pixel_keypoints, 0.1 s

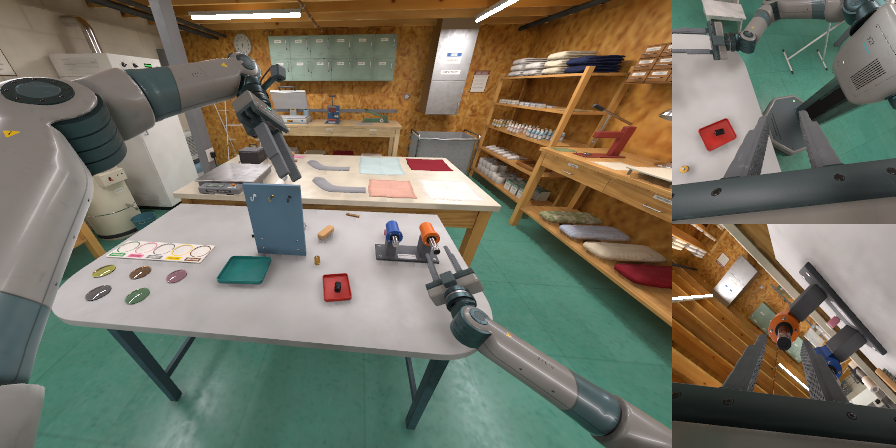R 333 99 731, 9 -52 85, -80 46 37, 50. L -103 -112 492, 44 89 -10, -30 4 -95, 44. Base. Camera 586, 0 -85 -53

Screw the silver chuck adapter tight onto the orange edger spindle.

R621600418618548429595561431 L430354499 B500500500
